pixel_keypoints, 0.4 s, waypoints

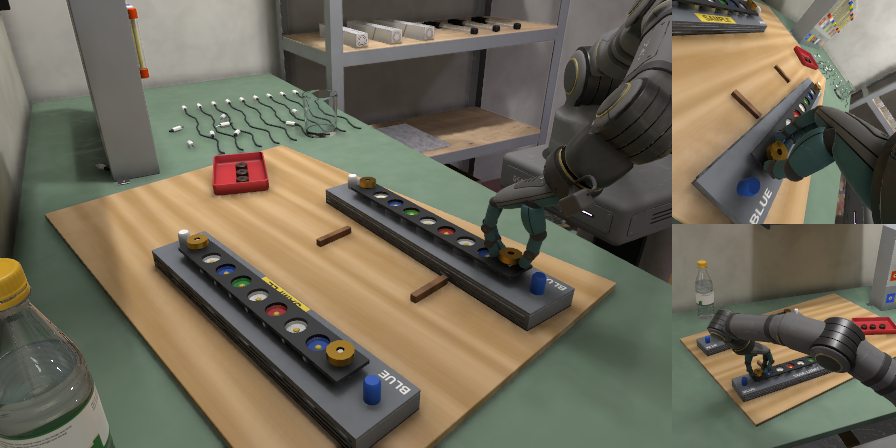R 217 36 641, 3 88 47, -63 -35 69, 27, tips 13 18 105, 18 58 106, 4 58 106. Base. Camera 411, -3 -88 -47

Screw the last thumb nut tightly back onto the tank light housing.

R686407499693539526651544472t500498500i500505500m500505500 B500500500
